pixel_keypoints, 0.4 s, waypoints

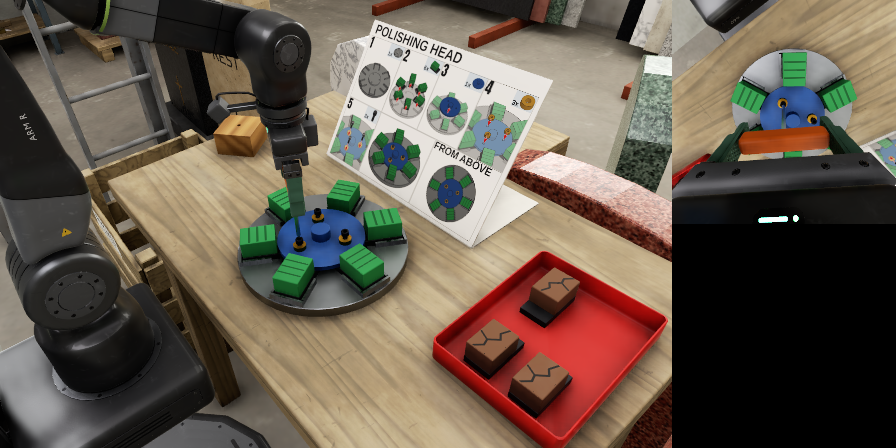R -68 -56 810, 5 76 64, -21 -62 75, 95. Base. Camera 631, -6 -77 -64

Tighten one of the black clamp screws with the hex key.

R448341502486455532427434470
